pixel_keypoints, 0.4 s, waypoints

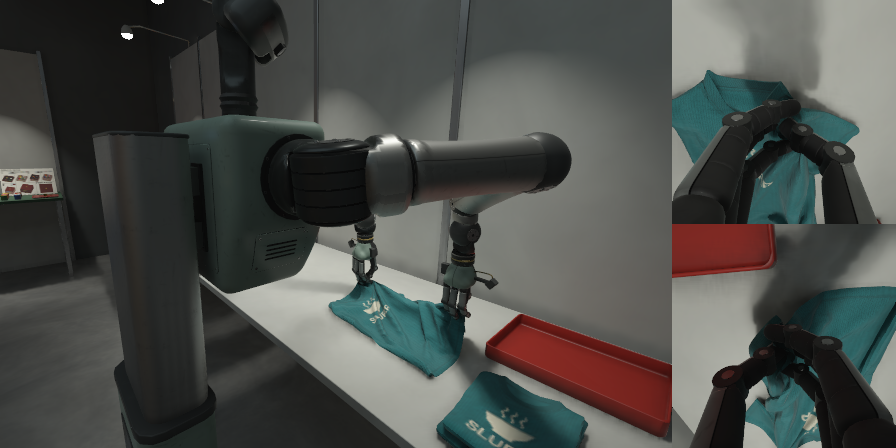R 341 244 897, 3 97 26, -74 19 -64, 1, tips 0 -7 145, 23 -9 141, 0 12 148, -23 -1 145. L 109 203 1185, 3 97 25, 87 -15 46, 0, tips 0 4 143, 23 6 142, 0 -12 150, -23 7 142. Base. Camera 533, 1 -98 -22

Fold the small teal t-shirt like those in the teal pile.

R624567499622625497620627502t500522487i500499499m500481492r500491495 L528532500532578502525580498t500482489i500501499m500522490r500502499 B500500500
